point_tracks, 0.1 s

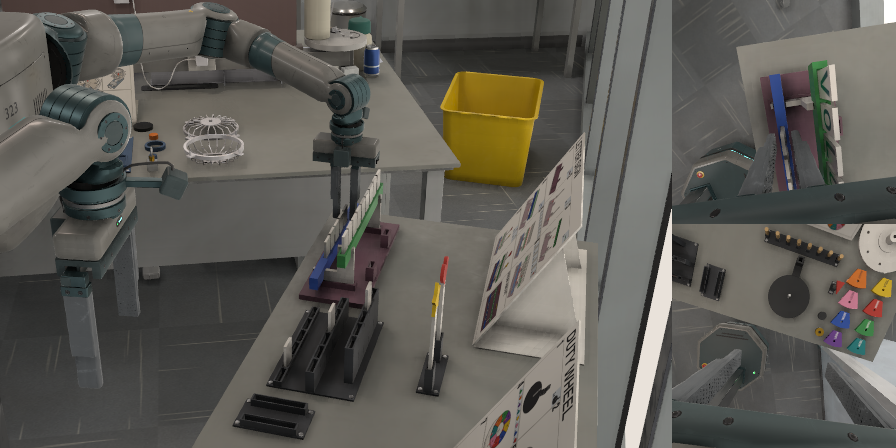R -255 130 1016, -2 89 46, -9 46 -88, 128. L 18 -25 1881, -2 88 47, 97 13 -21, 24. Base. Camera 921, 2 -89 -46
0: (98.9, 244.8, 0.961)
1: (128.8, 302.8, 1.082)
2: (87.7, 377.8, 0.951)
10: (345.1, 158.5, 1.825)
11: (354.0, 212.5, 1.877)
12: (333.7, 209.8, 1.886)
base: (0.000, 0.000, 0.000)

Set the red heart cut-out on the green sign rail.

0: (98.9, 244.7, 0.961)
1: (128.8, 302.7, 1.082)
2: (87.7, 377.7, 0.951)
10: (344.9, 154.7, 1.822)
11: (353.9, 208.9, 1.873)
12: (333.6, 206.3, 1.883)
